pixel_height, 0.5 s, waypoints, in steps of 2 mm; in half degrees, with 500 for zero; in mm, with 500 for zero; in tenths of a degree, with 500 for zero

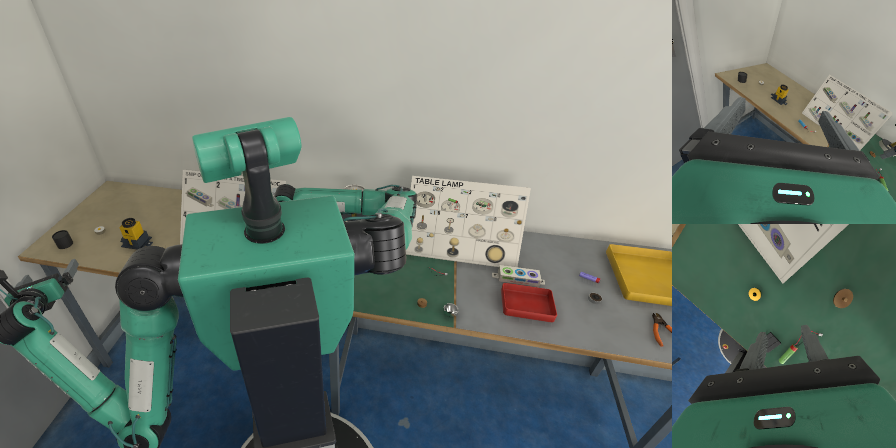R -190 1003 1140, -5 100 4, 67 1 74, 50. L -748 771 779, -24 21 95, 94 -19 28, 110. Base. Camera 1945, -1 62 78, 100 2 0

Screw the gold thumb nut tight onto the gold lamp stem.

R276262444494485494500 L049272587500500500500 B500500500
